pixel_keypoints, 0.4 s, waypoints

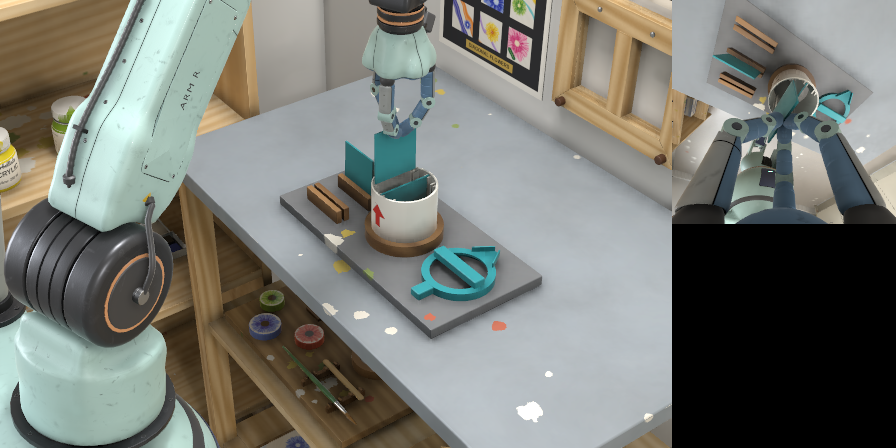R 83 -131 1460, 1 81 59, 56 48 -67, 0, tips 0 -9 146, 5 4 145, -5 4 145. Base. Camera 1762, -2 -81 -59

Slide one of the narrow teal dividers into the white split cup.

R562243503550352509571374497t500523485i473484475m527483476 B500500500
